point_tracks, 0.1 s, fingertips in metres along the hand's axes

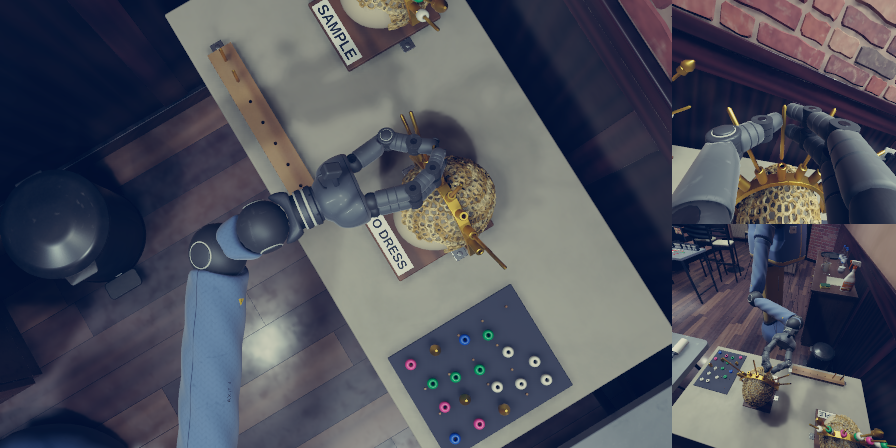R 136 -99 1220, 92 -39 -1, 36 85 -38, 1, tips 0 -13 176, 15 11 178, -15 11 179. Base. Camera 1520, -1 -9 -100
0: (352.4, 187.0, 1.221)
1: (425.4, 148.5, 1.224)
2: (431.3, 160.5, 1.216)
3 thumb: (0.000, -0.013, 0.176)
4 index: (0.015, 0.011, 0.178)
5 middle: (-0.015, 0.011, 0.179)
base: (0.000, 0.000, 0.000)

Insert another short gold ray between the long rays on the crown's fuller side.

0: (353.2, 189.5, 1.225)
1: (426.1, 151.5, 1.229)
2: (431.7, 162.8, 1.221)
3 thumb: (0.000, -0.004, 0.173)
4 index: (0.015, 0.004, 0.176)
5 middle: (-0.015, 0.005, 0.176)
